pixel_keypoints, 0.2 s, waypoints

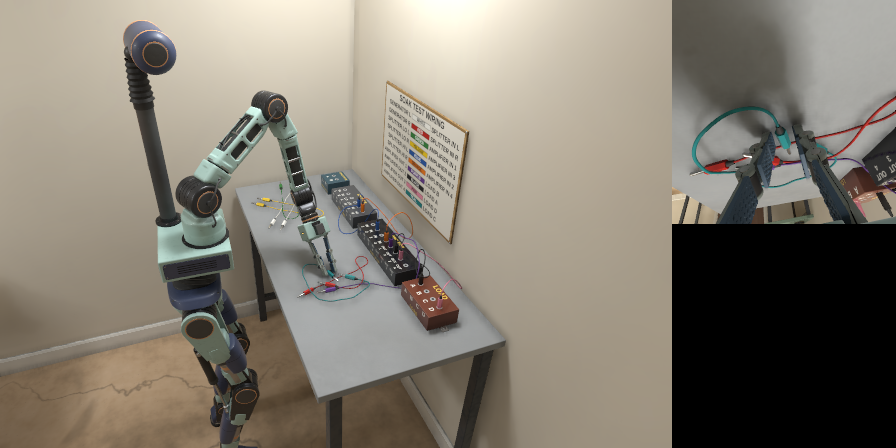R -28 160 1748, 34 94 4, 81 -32 49, 28. Base. Camera 1098, 0 -84 -54

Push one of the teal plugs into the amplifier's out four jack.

R480519501487568503496563500 B500500500
